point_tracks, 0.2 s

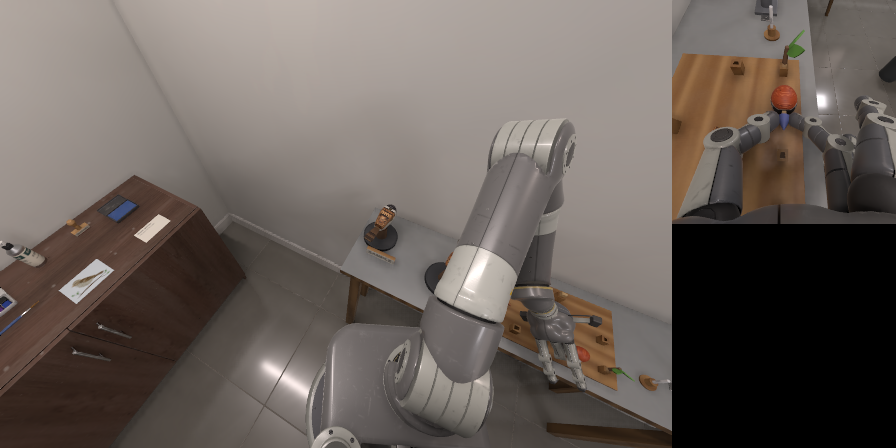R 664 351 748, 63 70 34, -49 70 -52, 10, tips 0 -18 175, 30 100 175, 0 15 178, -30 100 175. Base. Camera 1720, 0 -58 -82
0: (550.6, 321.1, 0.708)
1: (565.6, 340.0, 0.756)
2: (565.3, 349.8, 0.740)
3: (0.000, -0.018, 0.175)
4: (0.030, 0.100, 0.175)
5: (0.000, 0.015, 0.178)
6: (-0.030, 0.100, 0.175)
base: (0.000, 0.000, 0.000)

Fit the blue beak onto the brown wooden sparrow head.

0: (554.1, 321.9, 0.704)
1: (567.8, 342.2, 0.751)
2: (567.6, 348.8, 0.741)
3: (0.000, -0.012, 0.173)
4: (0.030, 0.099, 0.175)
5: (0.000, 0.005, 0.173)
6: (-0.030, 0.099, 0.175)
